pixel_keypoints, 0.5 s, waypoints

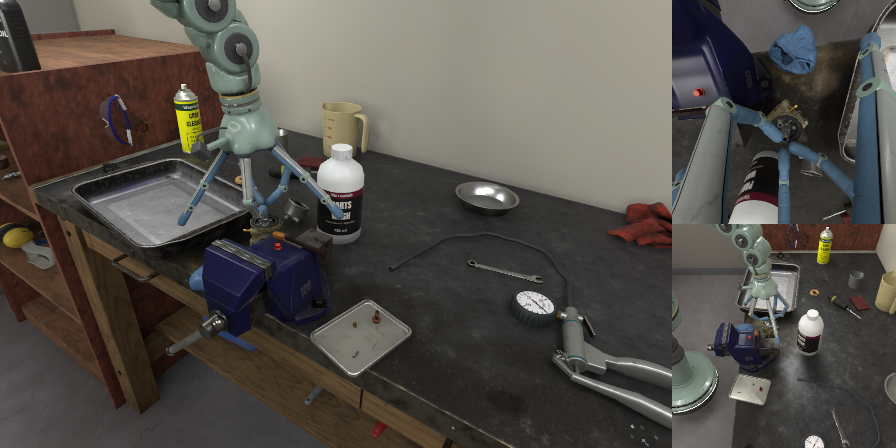R -125 -17 730, 9 82 57, 6 -57 82, 13, tips 0 -13 165, 137 -44 167, 7 10 166, -8 10 165, -137 -44 167. Camera 456, 3 -86 -51

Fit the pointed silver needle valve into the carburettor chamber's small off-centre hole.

R416387494429485497431472492t500500500i501500499m500499500r500500501l499500499
